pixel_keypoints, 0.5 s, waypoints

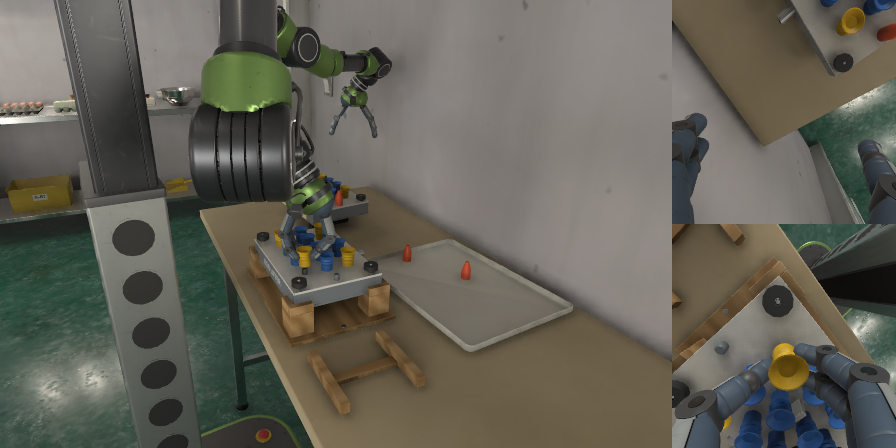R -59 56 875, -9 91 40, -98 -15 12, 14, tips 0 -15 144, 12 17 147, -12 14 146. L 59 -316 1523, -1 92 39, -98 -8 16, 126, tips 0 75 145, 12 -74 147, -12 -74 147. Base. Camera 535, 1 -92 -38

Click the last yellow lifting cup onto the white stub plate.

R475466510475550511465549509t500526486i500474488m500480491 L517308500 B500500500
